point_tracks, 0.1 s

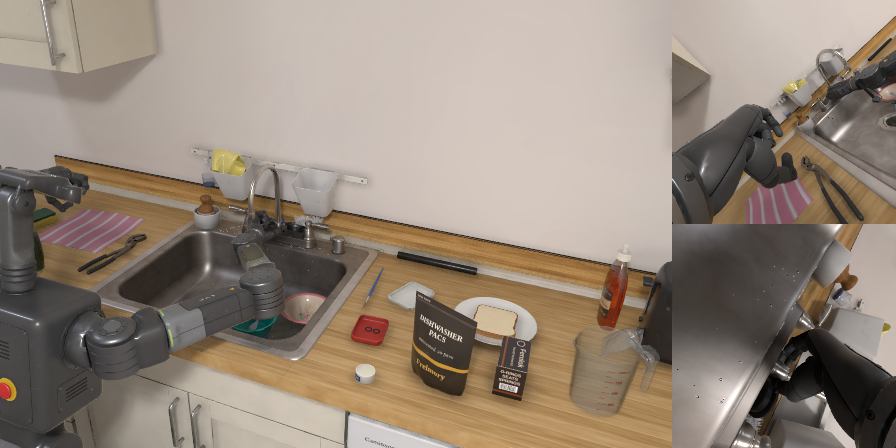R -180 6 1819, 70 -22 68, -71 -33 63, 23, tips 15 27 124, 23 67 125, 7 64 125, -10 40 65, -21 39 59. L -673 -62 1560, 38 59 71, -63 73 -27, 16, tips 17 -25 107, 17 -69 108, 6 -43 74, -10 -40 66, -21 -39 60. Base. Camera 865, 2 -90 -45
0: (244.4, 234.1, 1.738)
1: (280.6, 227.2, 1.806)
2: (271.5, 222.6, 1.833)
3: (0.015, 0.027, 0.124)
4: (0.023, 0.067, 0.125)
5: (0.007, 0.064, 0.125)
6: (-0.010, 0.040, 0.065)
7: (-0.021, 0.039, 0.059)
10: (44.9, 169.3, 1.474)
11: (73.0, 204.3, 1.555)
12: (83.2, 194.4, 1.565)
13: (0.017, -0.025, 0.107)
14: (0.017, -0.069, 0.108)
15: (0.006, -0.043, 0.074)
16: (-0.010, -0.040, 0.066)
17: (-0.021, -0.039, 0.060)
base: (0.000, 0.000, 0.000)

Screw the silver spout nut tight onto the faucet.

0: (244.1, 234.2, 1.739)
1: (278.7, 226.5, 1.811)
2: (273.3, 223.7, 1.827)
3: (0.022, 0.077, 0.094)
4: (0.020, 0.041, 0.113)
5: (0.004, 0.039, 0.110)
6: (-0.010, 0.040, 0.062)
7: (-0.020, 0.039, 0.057)
10: (45.0, 169.3, 1.474)
11: (73.0, 204.3, 1.555)
12: (83.2, 194.4, 1.565)
13: (0.017, -0.025, 0.106)
14: (0.017, -0.068, 0.108)
16: (-0.010, -0.040, 0.065)
17: (-0.021, -0.040, 0.060)
